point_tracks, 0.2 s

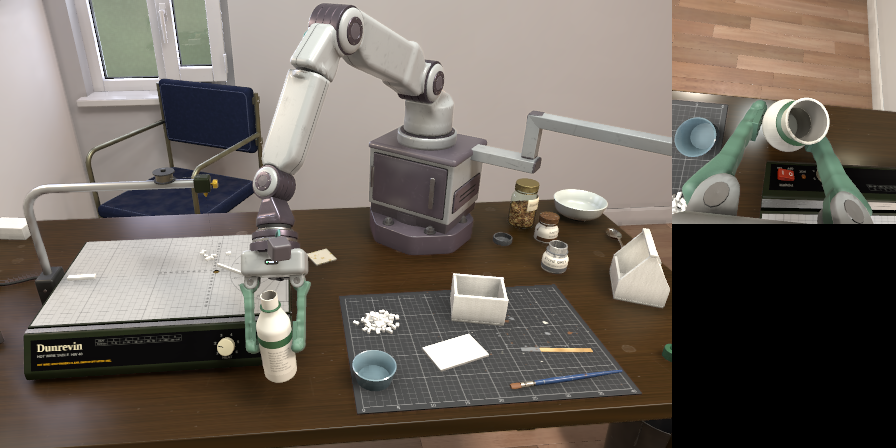R -81 158 700, 3 98 -18, -100 4 7, 43. Camera 1330, 0 -88 -47
0: (274.0, 251.5, 0.722)
1: (298.1, 339.2, 0.698)
2: (251.6, 340.5, 0.702)

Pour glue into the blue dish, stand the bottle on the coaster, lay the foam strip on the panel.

0: (289.2, 242.7, 0.717)
1: (315.0, 329.5, 0.692)
2: (275.2, 332.5, 0.703)
